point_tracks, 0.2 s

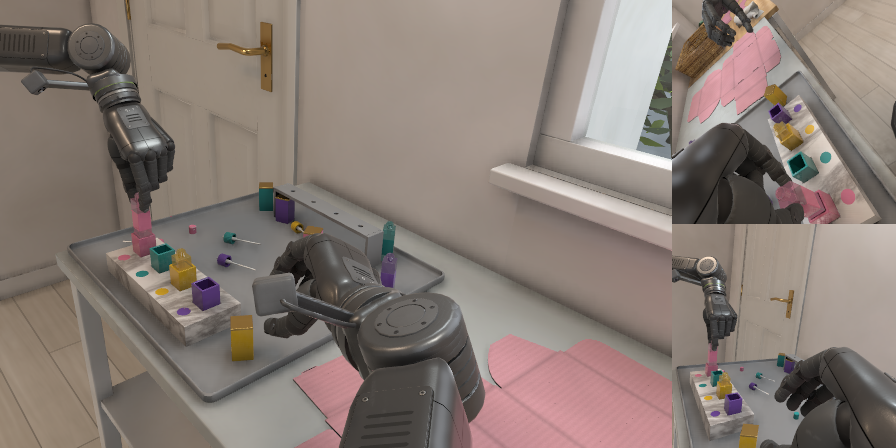R -56 75 551, -58 40 71, 12 -82 56, 36, tips 15 21 124, 21 72 125, 4 72 125, -12 73 122, -28 75 109. L -293 -36 828, -3 89 44, -68 -35 64, 6, tips 16 -32 124, 15 -62 125, 7 -45 63, -10 -42 56, -22 -41 51. Base. Camera 472, 5 -90 -44
0: (350.9, 255.8, 0.465)
1: (273.3, 325.0, 0.535)
2: (283.6, 273.8, 0.567)
3: (0.015, 0.021, 0.124)
4: (0.021, 0.072, 0.125)
5: (0.004, 0.072, 0.125)
6: (-0.012, 0.073, 0.122)
7: (-0.028, 0.075, 0.109)
10: (127.5, 120.3, 0.775)
11: (134.3, 196.2, 0.837)
12: (142.3, 201.8, 0.820)
13: (0.016, -0.032, 0.124)
14: (0.015, -0.062, 0.125)
15: (0.007, -0.045, 0.063)
16: (-0.010, -0.042, 0.056)
17: (-0.022, -0.041, 0.051)
base: (0.000, 0.000, 0.000)

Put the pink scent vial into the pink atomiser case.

0: (350.9, 255.9, 0.465)
1: (273.3, 325.0, 0.535)
2: (283.6, 273.7, 0.567)
3: (0.015, 0.021, 0.125)
4: (0.021, 0.072, 0.126)
7: (-0.027, 0.075, 0.109)
10: (129.0, 129.2, 0.781)
11: (136.5, 204.6, 0.841)
12: (142.6, 208.9, 0.828)
13: (0.017, -0.045, 0.120)
14: (0.017, -0.049, 0.121)
16: (-0.010, -0.043, 0.056)
17: (-0.021, -0.041, 0.051)
